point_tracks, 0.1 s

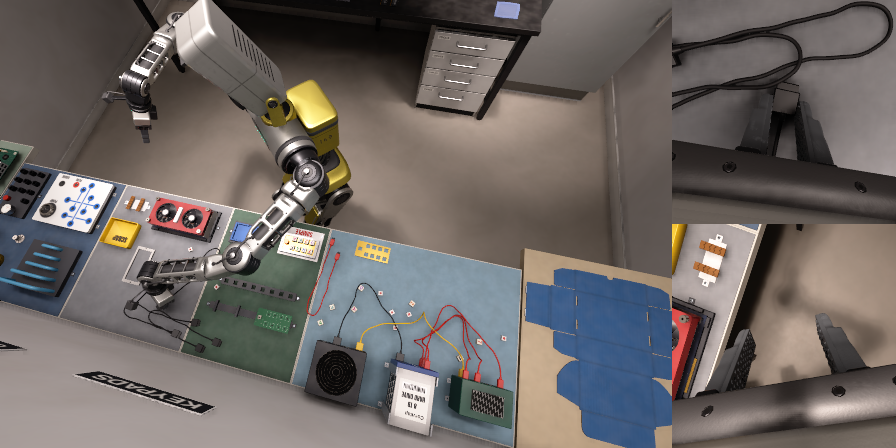R -677 -326 1095, -37 45 81, -32 -88 34, 60. L -601 272 1067, -27 61 75, -70 -66 28, 23. Base. Camera 1935, -5 -34 -94
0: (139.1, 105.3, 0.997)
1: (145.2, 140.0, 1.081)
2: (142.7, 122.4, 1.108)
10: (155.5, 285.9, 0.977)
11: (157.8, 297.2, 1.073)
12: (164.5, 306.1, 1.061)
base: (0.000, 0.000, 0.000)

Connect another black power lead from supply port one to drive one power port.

0: (139.1, 105.7, 0.997)
1: (144.7, 140.1, 1.080)
2: (143.3, 122.3, 1.109)
10: (154.3, 284.3, 0.952)
11: (158.9, 298.8, 1.045)
12: (162.3, 302.9, 1.039)
